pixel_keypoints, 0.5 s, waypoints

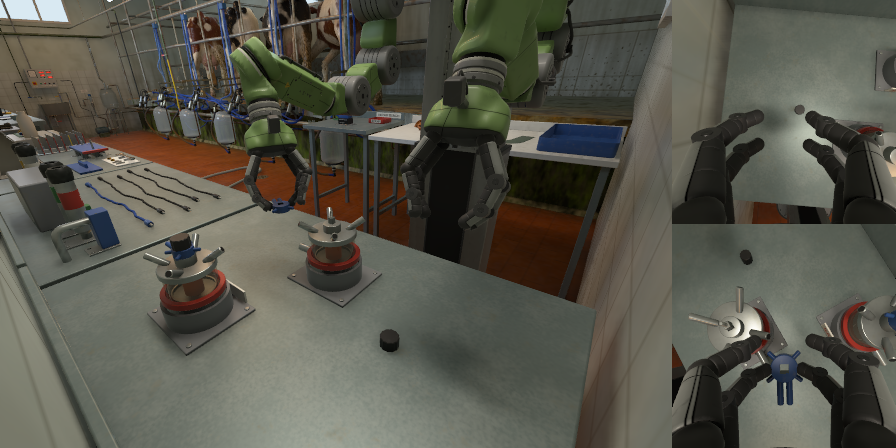R -102 -42 590, 18 98 5, -93 19 -32, 49, tips 18 -32 146, 18 32 146, -18 22 145, -18 -22 145. L 137 -14 396, -20 97 11, -80 -23 55, 46, tips 19 31 147, 18 -30 147, -18 -31 146, -18 31 146. Base. Camera 383, -4 -90 -44

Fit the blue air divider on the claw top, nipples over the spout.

R464345426502435471473452420t500500500i500500500m500485494r500515494 L630339500582474503636491496i500500500m500500500r500500500 B500500500
